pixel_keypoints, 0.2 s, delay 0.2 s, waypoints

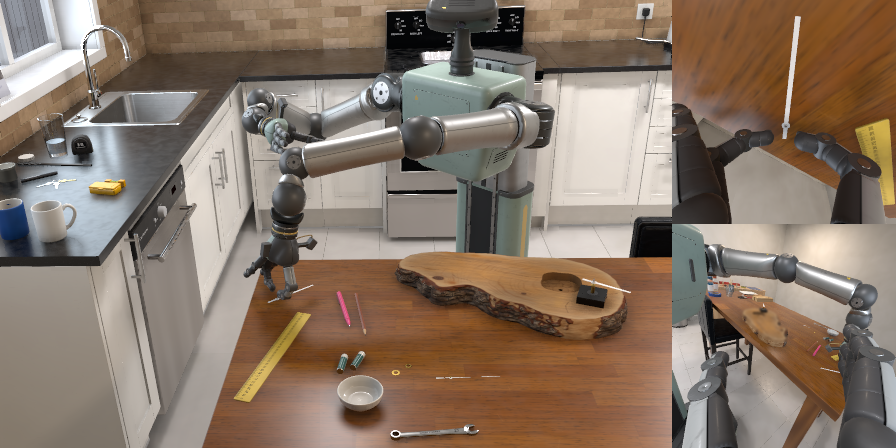R -85 -216 1917, 65 36 -67, -73 5 -68, 126, tips 0 -75 145, 23 74 147, 0 74 147, -23 74 147. L -139 162 1652, -15 93 32, 57 35 -74, 21, tips 0 20 129, 23 -101 131, 0 -18 131, -23 -101 131. Camera 863, -4 -90 -43

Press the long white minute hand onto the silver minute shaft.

R441361499488380500447378500 L446540504445618502434605505t500501500i500498498m500500500r500497497
